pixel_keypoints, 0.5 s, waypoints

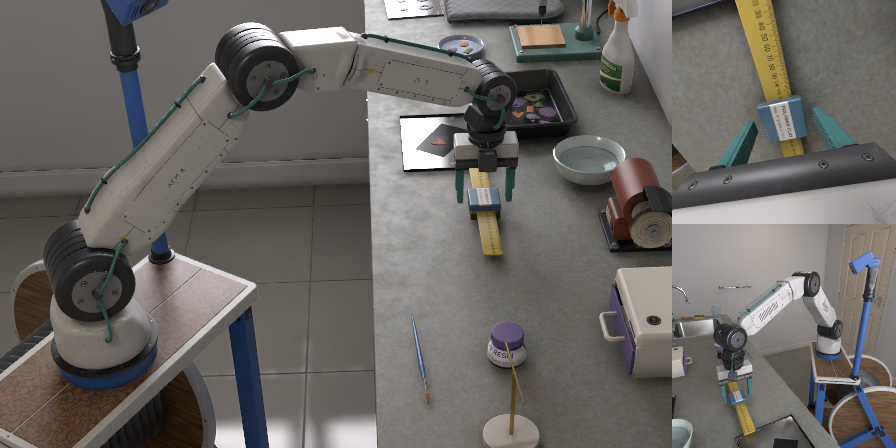R 274 -54 2067, 5 81 58, 100 -4 -4, 78. Camera 1209, -5 -81 -58

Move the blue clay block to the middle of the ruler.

R649317478
